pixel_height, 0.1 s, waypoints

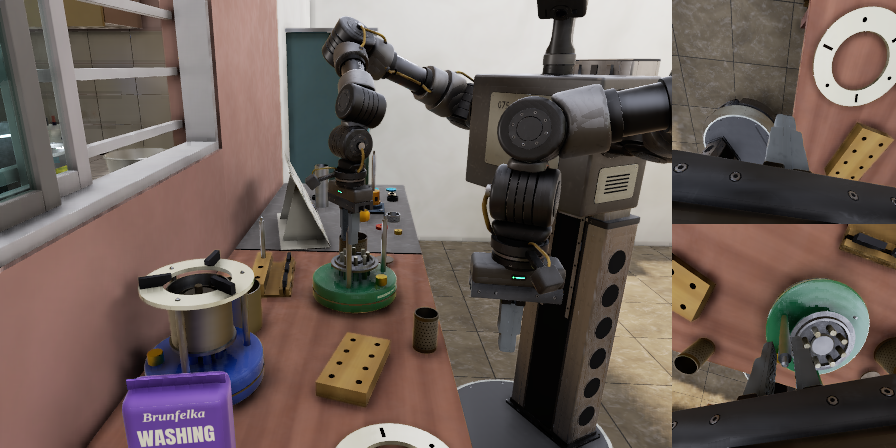R 30 362 1005, 0 100 0, -52 0 86, 19. L 235 361 578, 0 100 0, -98 0 19, 0. Base. Camera 542, 0 31 95, 100 0 0

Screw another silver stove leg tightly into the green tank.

R348235181500388500500 L506340181500501500500 B500500501
